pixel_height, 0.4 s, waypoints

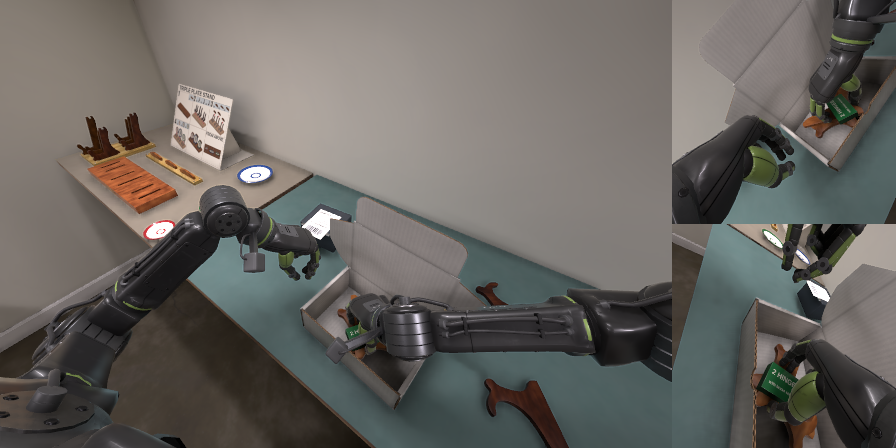R 56 549 270, 1 100 -1, -33 1 94, 54, tips 15 12 124, 24 83 125, 6 80 125, -10 40 61, -22 40 55. L -73 451 354, 0 100 0, -90 0 -43, 7, tips 15 -36 124, 24 -58 126, 6 -58 125, -10 -40 66, -21 -39 59. Base. Camera 591, 0 66 75, 100 0 0

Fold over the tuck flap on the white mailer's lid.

R362322087500499501499t500500500i500499500m501501501r500499504l500499504 L301272140500500500501t500501500i500500500m500499500r500500500l500500499 B500500500
